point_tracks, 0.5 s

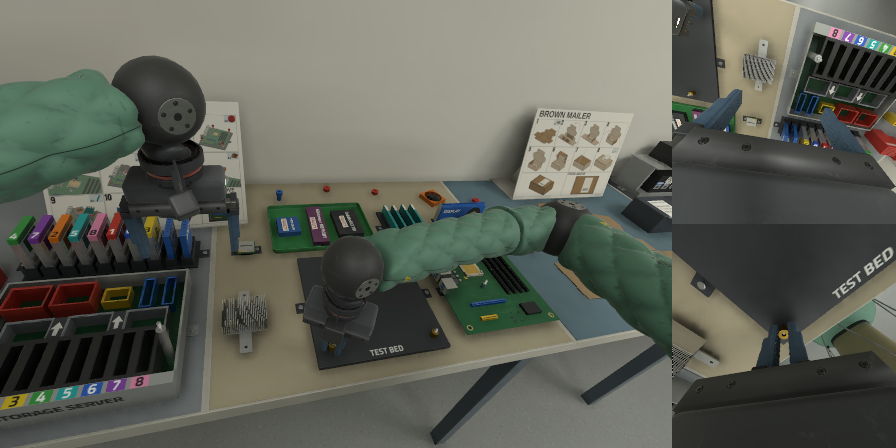R -6 219 590, -14 76 63, 95 29 -13, 13. L -212 30 477, -13 76 64, -96 6 -26, 110. Base. Camera 1380, 14 -76 -64
0: (341.6, 303.9, 0.514)
1: (322.8, 340.9, 0.592)
2: (340.0, 346.9, 0.588)
10: (175.0, 173.2, 0.400)
11: (140.1, 247.1, 0.459)
12: (236.4, 240.6, 0.494)
base: (0.000, 0.000, 0.000)

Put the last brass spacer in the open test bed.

0: (340.5, 307.4, 0.521)
1: (322.9, 344.0, 0.599)
2: (338.4, 349.4, 0.595)
10: (174.9, 173.3, 0.401)
11: (140.1, 247.1, 0.460)
12: (236.2, 240.5, 0.495)
